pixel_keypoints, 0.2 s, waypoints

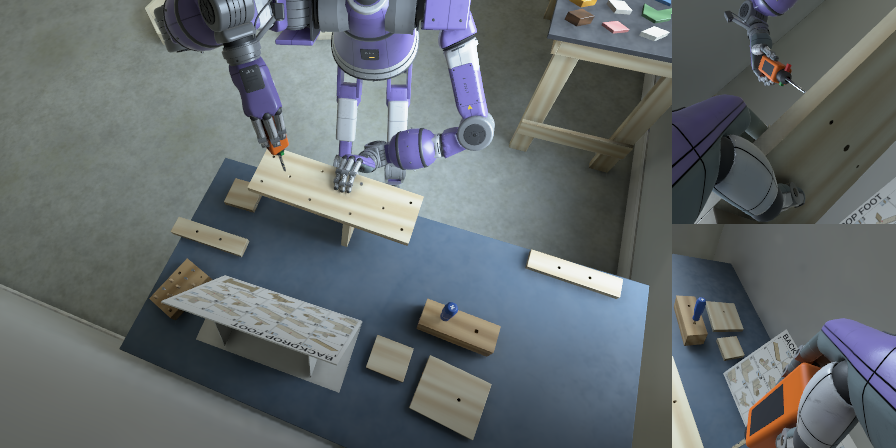R -115 -187 833, 7 41 91, 31 86 -41, 34, tips 1 21 122, 19 68 125, 6 73 126, -13 73 121. L 12 -93 1149, -37 86 -35, 23 45 86, 12, tips 18 -32 124, 21 -61 125, 4 -57 125, -12 -53 121. Base. Camera 1194, -8 -41 -91

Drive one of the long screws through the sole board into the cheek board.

R425286499437341495442364503t518551476i501470487m499480493r504495499 L519391498505449494502443503t502449466i499531483m501513494r500504498
